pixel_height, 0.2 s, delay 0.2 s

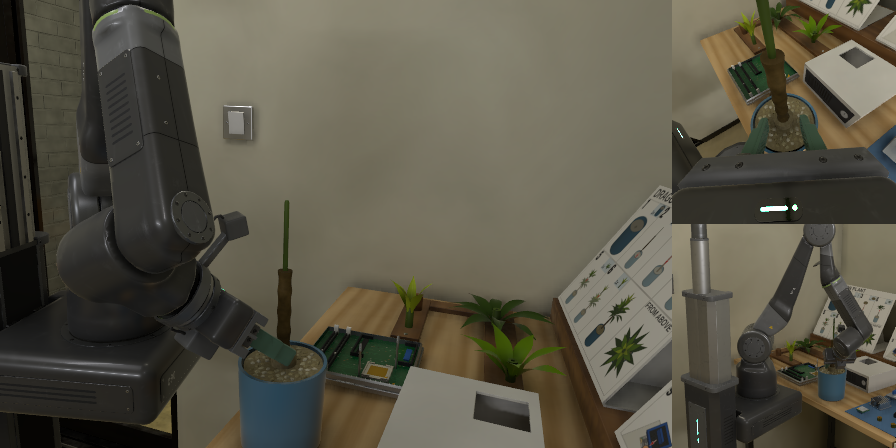R -67 269 524, 57 64 52, 67 0 -74, 44. Base. Camera 407, 1 21 98, 100 -5 0

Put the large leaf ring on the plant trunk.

R274331180498496502497 B500500500
